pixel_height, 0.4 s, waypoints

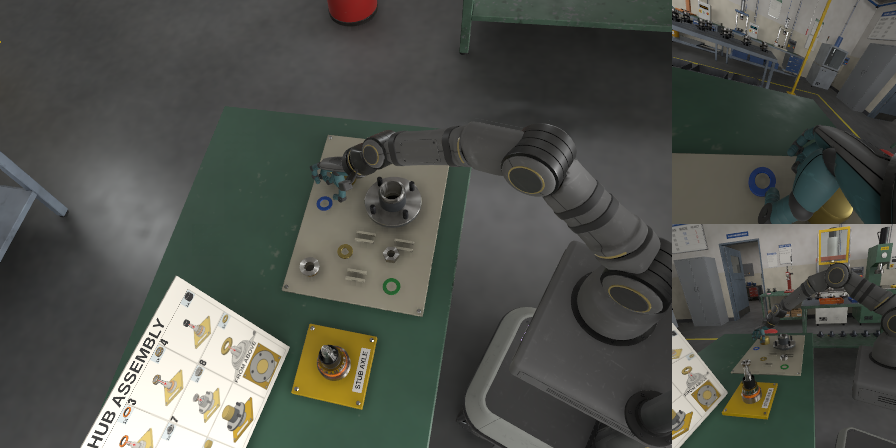R -167 1025 629, -30 91 -28, -68 1 73, 30, tips 13 10 91, 13 69 91, 5 37 62. Base. Camera 1059, -12 88 47, 99 14 0

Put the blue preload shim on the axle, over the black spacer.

R323204000500500500499t500500500i500500500m500500500 B500500500
